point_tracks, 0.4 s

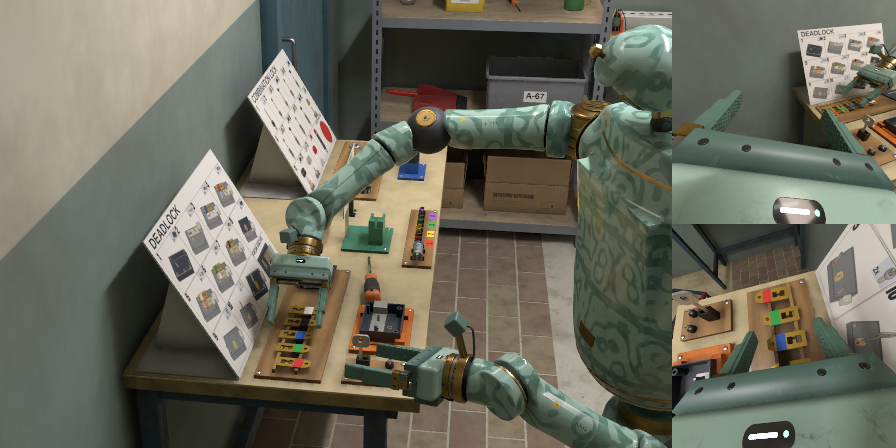R -76 176 1729, -12 92 -38, -99 -7 13, 78. L 49 201 1375, -91 -11 40, 41 -12 90, 110. Base. Camera 966, -1 -90 -44
0: (302.2, 257.7, 1.774)
1: (320.0, 320.5, 1.722)
2: (267.9, 316.0, 1.735)
10: (446.6, 374.2, 1.326)
11: (384.7, 349.0, 1.433)
12: (350.9, 371.1, 1.316)
base: (0.000, 0.000, 0.000)

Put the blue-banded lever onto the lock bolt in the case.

0: (304.3, 266.9, 1.785)
1: (322.2, 329.2, 1.731)
2: (270.0, 324.8, 1.745)
10: (446.8, 374.1, 1.326)
11: (384.9, 348.9, 1.433)
12: (351.1, 371.0, 1.316)
